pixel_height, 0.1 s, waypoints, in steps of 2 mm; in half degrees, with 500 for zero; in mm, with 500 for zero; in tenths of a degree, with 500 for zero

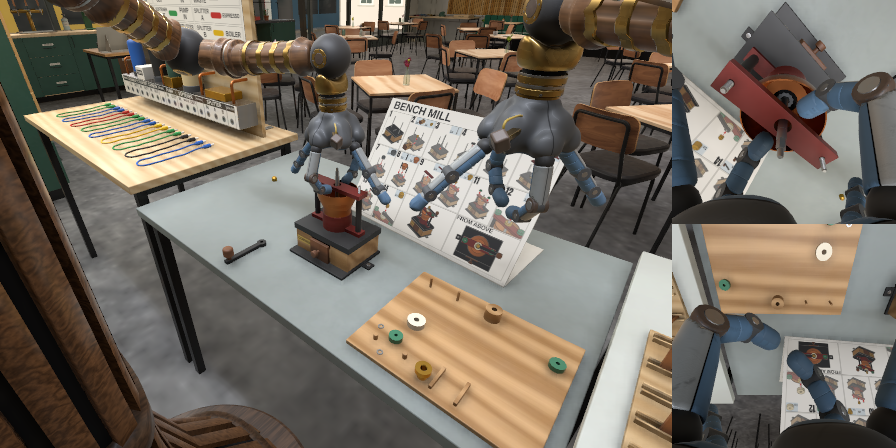R 272 294 524, 0 100 0, -6 0 100, 18, tips 0 -19 163, 146 0 157, 0 19 162, -146 0 158. L 2 383 793, 4 100 -3, -67 1 -74, 43, tips 0 31 163, 138 0 164, 0 -31 163, -143 0 160. Base. Camera 1343, 0 52 85, 100 0 0

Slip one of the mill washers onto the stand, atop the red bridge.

R505210524500501500499t500500499i500500501m500500500r500500500 L336187480500500500501t500500499i506500496m500499499r497500497 B500500500
